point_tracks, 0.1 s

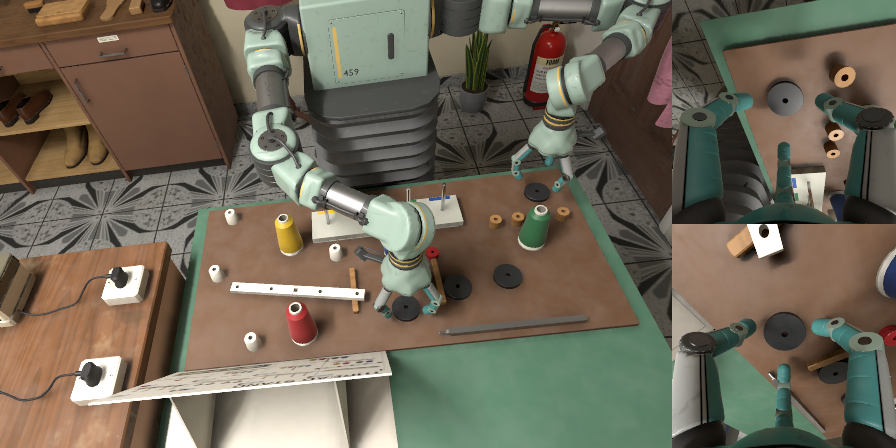R 140 153 942, 12 63 77, 83 -48 27, 71, tips 0 -44 147, 38 22 147, -38 22 147. L 471 -115 1077, 12 63 77, 43 66 -61, 80, tips 0 48 146, 41 -24 147, -41 -24 146. Base. Camera 878, -12 -64 -76
0: (404.7, 265.9, 0.850)
1: (386.5, 311.7, 0.929)
2: (422.6, 287.8, 0.954)
3: (0.000, -0.044, 0.147)
4: (0.038, 0.022, 0.147)
5: (-0.038, 0.022, 0.147)
10: (553.3, 132.2, 0.985)
11: (556.5, 186.3, 1.047)
12: (526.1, 160.2, 1.108)
13: (0.000, 0.048, 0.146)
14: (0.041, -0.024, 0.147)
15: (-0.041, -0.024, 0.146)
base: (0.000, 0.000, 0.000)

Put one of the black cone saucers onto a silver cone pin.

0: (404.7, 272.8, 0.868)
1: (388.1, 316.4, 0.948)
2: (421.3, 294.3, 0.971)
3: (0.000, -0.041, 0.146)
4: (0.034, 0.020, 0.146)
5: (-0.035, 0.020, 0.146)
10: (553.2, 132.2, 0.985)
11: (556.4, 186.3, 1.047)
12: (526.1, 160.3, 1.108)
13: (0.000, 0.047, 0.146)
